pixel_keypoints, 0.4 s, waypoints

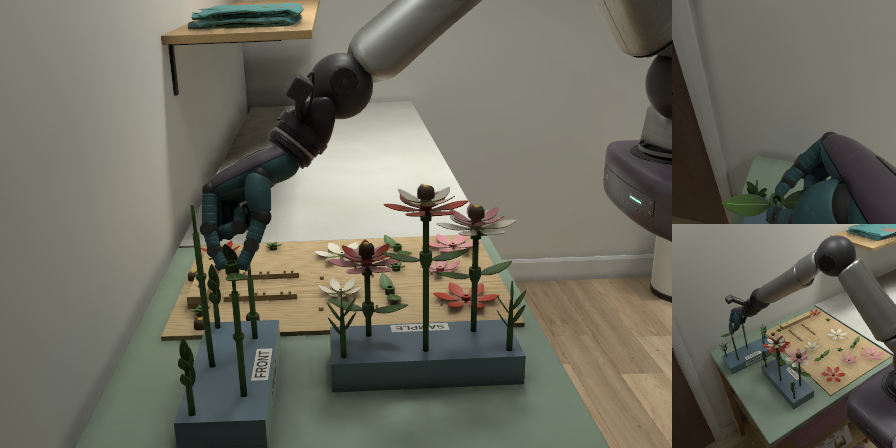R -117 38 849, -4 98 -17, -99 -1 15, 3, tips 15 35 125, 16 60 126, 6 44 65, -10 42 58, -22 41 52. Base. Camera 532, -4 -94 -33

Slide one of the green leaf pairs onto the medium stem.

R403410504405562504390562503t501508498i501493498m500500500r500499500l501499501 B499500500
